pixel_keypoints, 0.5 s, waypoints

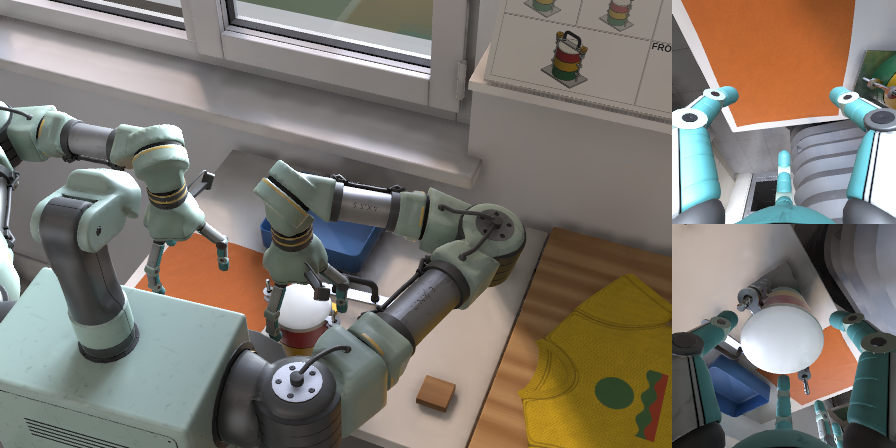R -56 126 1398, 4 71 70, -100 0 6, 112, tips 0 -65 147, 55 32 147, -55 31 147. L -250 65 1482, 4 71 70, 100 0 -6, 112, tips 0 64 147, 56 -32 147, -55 -32 147. Base. Camera 1205, -4 -71 -70

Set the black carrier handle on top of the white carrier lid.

R457526489506607489418606490t500500500i500500500m500500500 L336479500389558500309557500t500500500i500500500m500500500 B500500500
